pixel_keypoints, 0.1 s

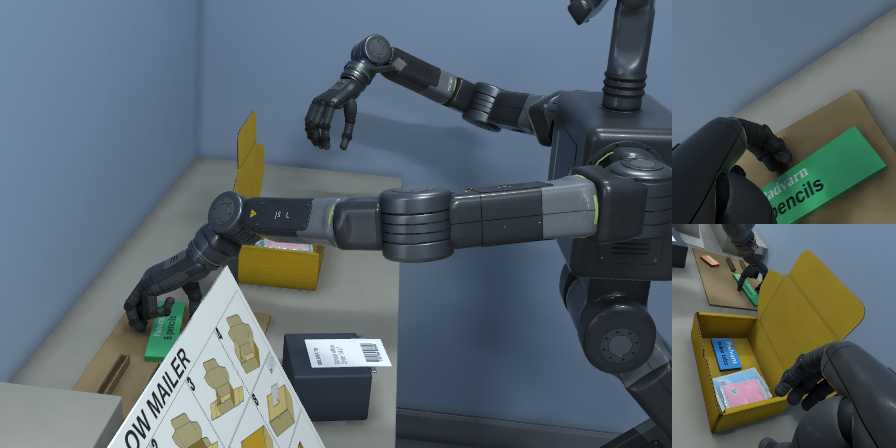R -3 -169 1725, -8 99 13, -69 4 -72, 39, tips 15 20 125, 21 74 125, 4 74 125, -12 75 121, -28 77 109. L -273 159 1328, -10 92 37, 99 7 11, 62, tips 15 -7 124, 24 -84 125, 6 -85 125, -10 -41 66, -21 -39 60. Base. Camera 1502, 8 -93 -37

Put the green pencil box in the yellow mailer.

R502292500508379501487377499t500500500i500500500m500500500r500501500l500501500 L333546500353649500307645500t500495500i500505500m500505500r500500499l500500500 B500500500
